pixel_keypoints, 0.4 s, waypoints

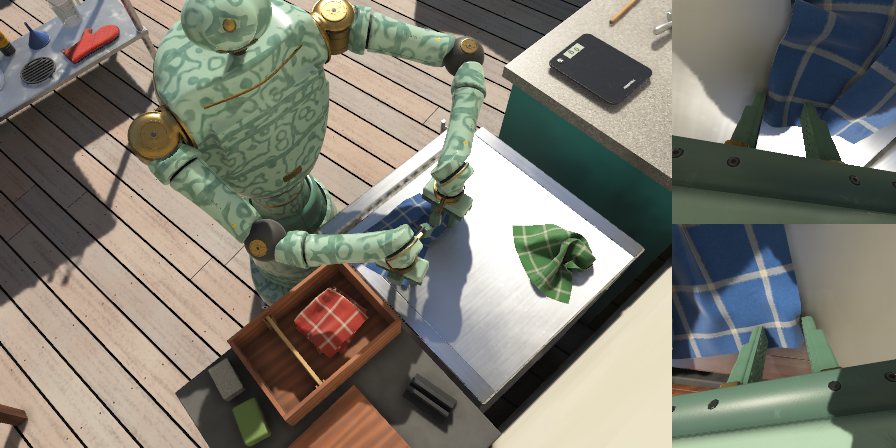R 162 127 1243, 16 39 91, 87 38 -32, 38. L 271 -15 1309, 9 47 88, -77 -53 36, 37. Base. Camera 1177, -10 -48 -87

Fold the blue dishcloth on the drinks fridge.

R564554501558573500574585503 L610453502599483500613497504 B500500500
